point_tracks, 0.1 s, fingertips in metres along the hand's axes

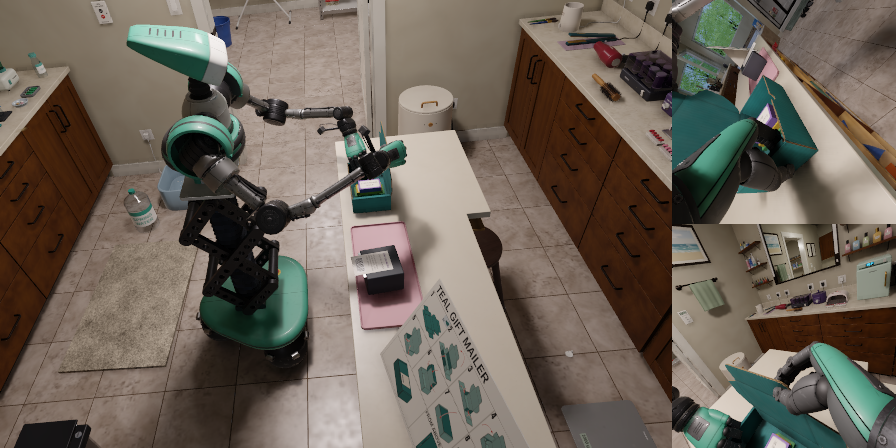R 171 -247 1538, -11 -16 98, 94 -34 5, 0, tips 16 40 124, 23 54 125, 9 51 125, -10 40 63, -21 39 57. L 89 -212 1810, 37 70 61, -5 -64 77, 5, tips 16 -39 124, 23 -59 124, 6 -59 124, -10 -41 64, -22 -39 58. Base. Camera 2007, -8 -72 -68
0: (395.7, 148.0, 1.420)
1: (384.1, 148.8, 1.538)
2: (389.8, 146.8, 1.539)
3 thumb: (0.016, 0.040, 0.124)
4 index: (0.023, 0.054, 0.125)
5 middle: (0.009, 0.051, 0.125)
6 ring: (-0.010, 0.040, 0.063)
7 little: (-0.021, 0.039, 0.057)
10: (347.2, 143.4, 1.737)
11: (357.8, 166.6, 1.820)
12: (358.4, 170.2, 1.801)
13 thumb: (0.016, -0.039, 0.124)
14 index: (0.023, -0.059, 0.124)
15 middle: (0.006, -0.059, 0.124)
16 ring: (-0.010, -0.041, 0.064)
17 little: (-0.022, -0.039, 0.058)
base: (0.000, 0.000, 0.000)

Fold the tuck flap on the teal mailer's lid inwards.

0: (394.7, 147.5, 1.420)
1: (383.7, 149.4, 1.538)
2: (389.1, 146.8, 1.538)
3 thumb: (0.018, 0.067, 0.111)
4 index: (0.021, 0.041, 0.119)
5 middle: (0.005, 0.039, 0.118)
6 ring: (-0.010, 0.041, 0.061)
7 little: (-0.020, 0.039, 0.054)
10: (347.4, 144.8, 1.742)
11: (357.7, 168.3, 1.824)
12: (358.1, 171.2, 1.808)
13 thumb: (0.019, -0.065, 0.111)
14 index: (0.022, -0.049, 0.121)
15 middle: (0.005, -0.050, 0.120)
16 ring: (-0.010, -0.041, 0.061)
17 little: (-0.021, -0.040, 0.055)
